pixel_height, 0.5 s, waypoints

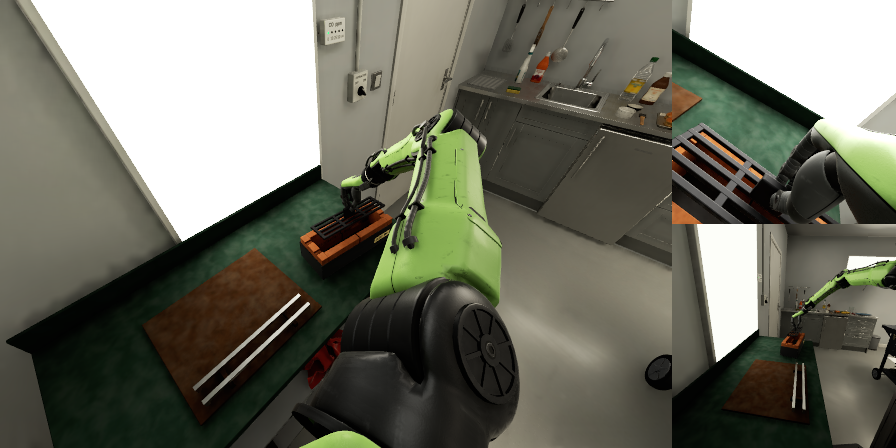R 48 582 670, -4 100 -6, -68 2 73, 6, tips 15 37 124, 19 58 126, 3 57 125, -12 52 122. Base. Head -60 45. Camera 799, 0 70 71, 100 0 0

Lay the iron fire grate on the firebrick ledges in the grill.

R348216163500500500494t501531485i501478490m502491495r500500500 B500500500
